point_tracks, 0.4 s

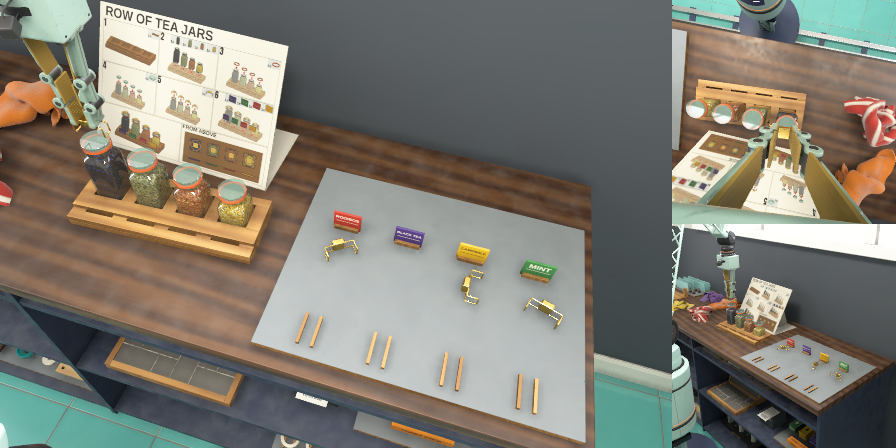R -443 -198 904, -2 62 78, -97 -20 13, 22. Base. Camera 1656, 4 -62 -78
0: (55.0, 49.4, 0.810)
1: (93.7, 112.0, 0.901)
2: (71.8, 107.9, 0.907)
base: (0.000, 0.000, 0.000)

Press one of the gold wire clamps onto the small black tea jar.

0: (57.6, 55.3, 0.820)
1: (92.0, 116.1, 0.913)
2: (75.1, 112.6, 0.917)
